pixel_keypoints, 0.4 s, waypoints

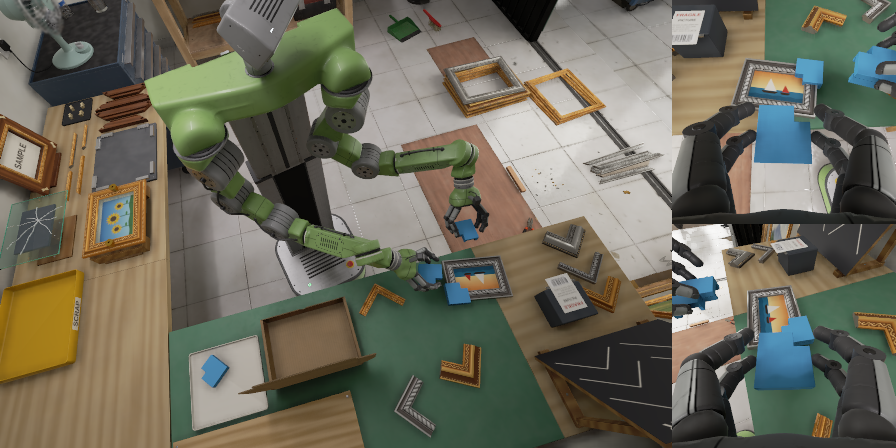R 306 155 1046, 86 29 42, -8 89 -44, 66, tips 18 -41 146, 18 41 147, -18 41 147, -18 -42 146. L 437 17 1094, 20 92 35, -98 22 -1, 66, tips 18 41 146, 18 -40 147, -18 -41 147, -18 41 146. Base. Camera 1162, -8 -45 -89

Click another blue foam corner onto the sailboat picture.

R565557500594550502595592498t500499500i500500500m500499500r500502500 L627455500615510500642502500t500501500i500500500m500501500r500499500 B499512519
